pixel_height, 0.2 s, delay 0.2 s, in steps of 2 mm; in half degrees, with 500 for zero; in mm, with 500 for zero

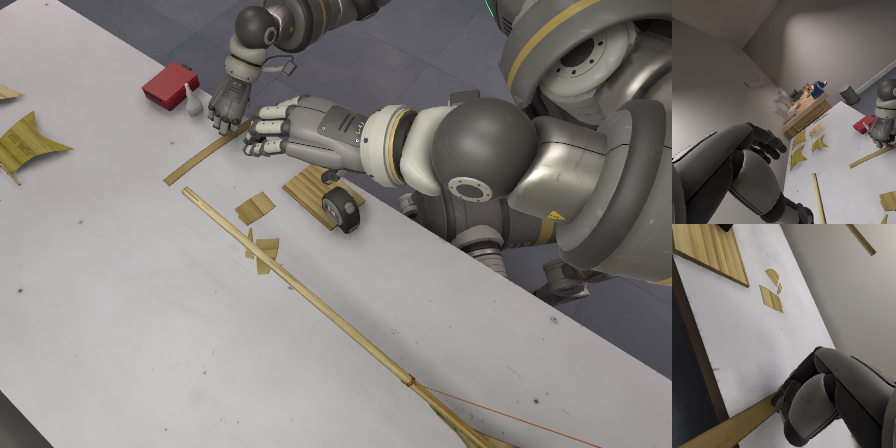R -198 703 603, -28 96 3, -26 -4 -97, 0, tips 18 37 67, 16 35 102, 5 37 62, -9 33 56, -19 33 50. L -35 373 292, -41 89 20, 80 46 -39, 66, tips 12 0 104, 18 -79 105, 4 -78 106, -11 -79 102, -23 -80 90. Camera 1466, 1 87 49, 100 -1 0

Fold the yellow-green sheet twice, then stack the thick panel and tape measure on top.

R233128384500500499500t499500500i500498499m500500500r500501501l500500500 L296153546500500500501i500500500m500500500r500500500l500500500
